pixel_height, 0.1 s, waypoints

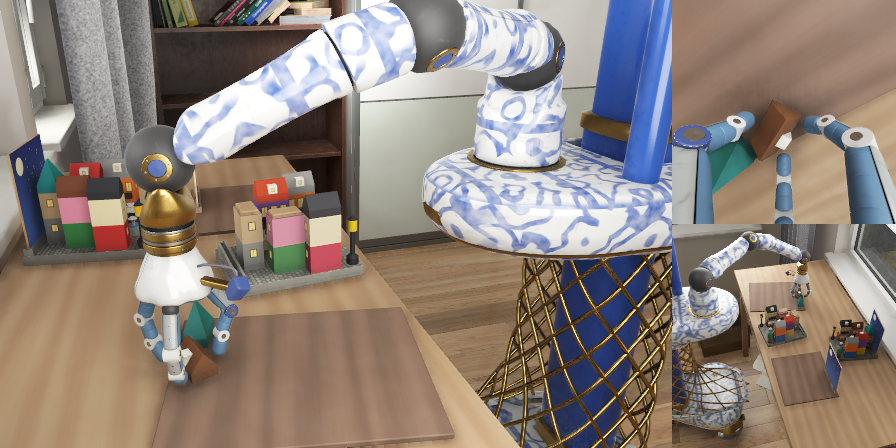R -191 419 610, 0 100 -1, -82 0 -57, 57, tips 0 -45 147, 28 16 147, -28 16 147. Base. Camera 447, 0 37 93, 100 1 0

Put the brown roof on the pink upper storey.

R183358025501500499501i500500499m500500500 B500500500
